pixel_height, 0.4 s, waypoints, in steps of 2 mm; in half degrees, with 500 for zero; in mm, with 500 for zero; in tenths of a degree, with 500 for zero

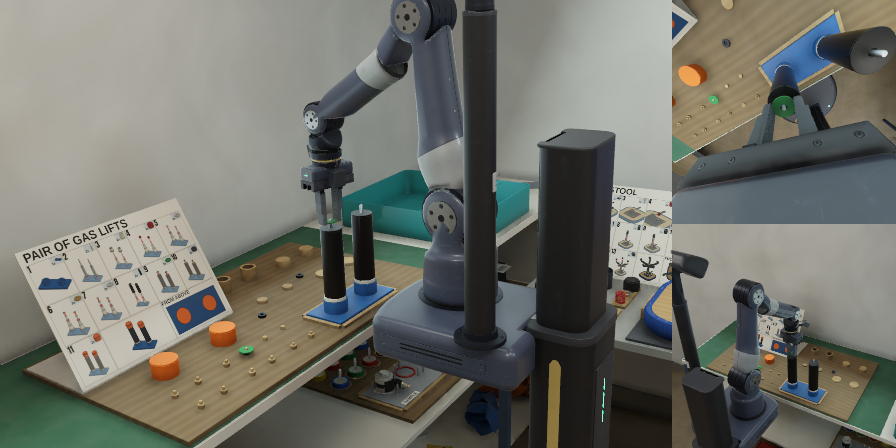R -44 521 1634, 0 100 0, 78 0 62, 30. Base. Camera 1589, -2 31 95, 100 6 0

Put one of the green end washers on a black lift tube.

R330221528500500500514 B500500500
